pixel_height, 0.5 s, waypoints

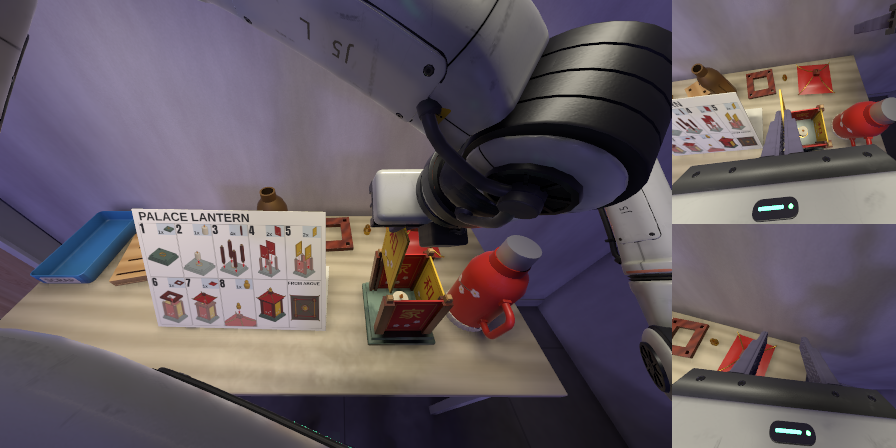R 371 321 505, -9 71 70, 99 0 13, 60. L 100 255 253, 0 82 58, 100 0 1, 3. Base. Camera 585, 0 71 70, 100 0 0

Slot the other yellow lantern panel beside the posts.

R477172264 L396228319500500500497 B500500500
